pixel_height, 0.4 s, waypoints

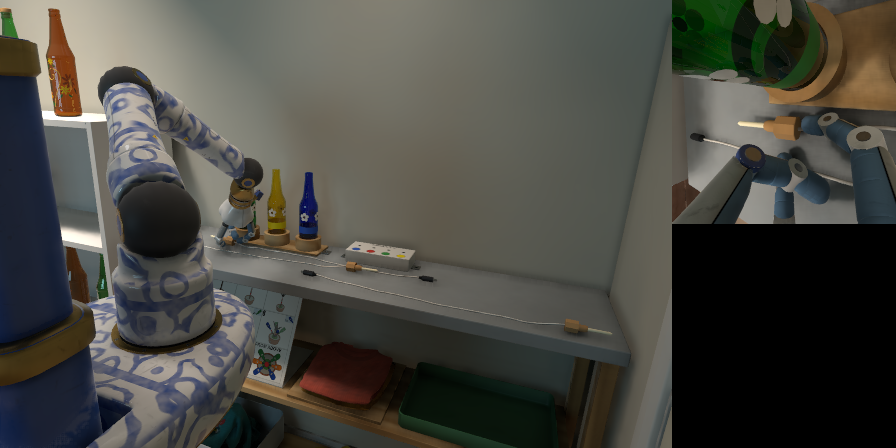R -290 396 1182, -32 82 48, 46 58 -67, 40, tips 0 28 102, 24 14 146, -24 14 146. Base. Camera 424, 1 28 96, 100 -2 0

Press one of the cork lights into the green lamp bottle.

R223239028500500500501t500500499i500500500m500500500 B500500500
